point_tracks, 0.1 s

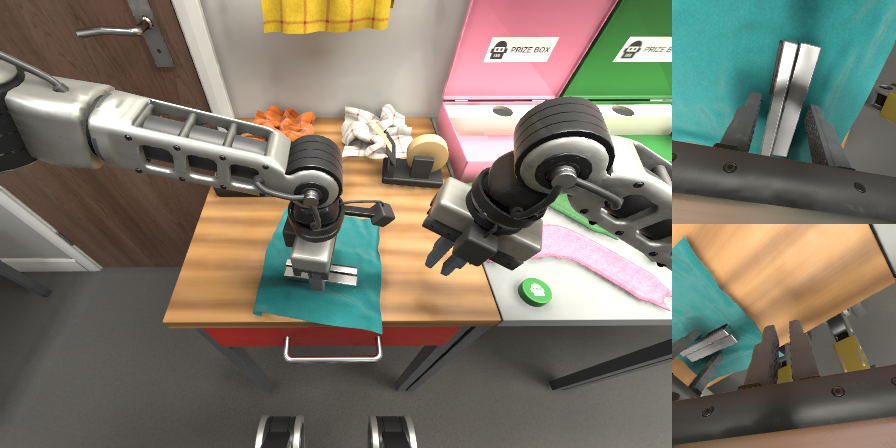R 146 53 413, -18 56 81, 88 45 -12, 13. L -24 73 481, 0 62 79, -16 78 -61, 44. Base. Head 0 52. Camera 1248, 0 -62 -79
0: (492.1, 209.8, 0.315)
1: (429.0, 255.6, 0.415)
2: (450.8, 266.6, 0.411)
10: (316.4, 222.5, 0.387)
11: (316.2, 286.3, 0.462)
12: (323.7, 251.7, 0.501)
base: (0.000, 0.000, 0.000)
head: (0.000, 0.908)

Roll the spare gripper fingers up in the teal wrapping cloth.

0: (480.1, 212.4, 0.316)
1: (422.7, 257.4, 0.417)
2: (443.6, 270.7, 0.410)
10: (315.4, 219.2, 0.381)
11: (315.5, 284.3, 0.456)
12: (322.8, 249.4, 0.496)
